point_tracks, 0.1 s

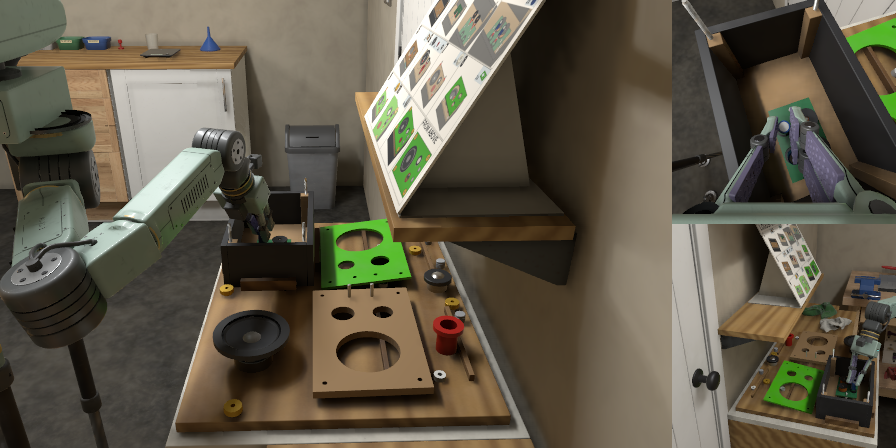R -153 7 1133, 17 53 83, 95 14 -28, 15. Base. Camera 590, 0 -90 -44
0: (241.5, 192.2, 1.033)
1: (252.0, 225.3, 1.138)
2: (267.6, 227.7, 1.128)
base: (0.000, 0.000, 0.000)

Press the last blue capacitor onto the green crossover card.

0: (240.8, 193.9, 1.033)
1: (254.8, 226.9, 1.136)
2: (263.7, 228.3, 1.130)
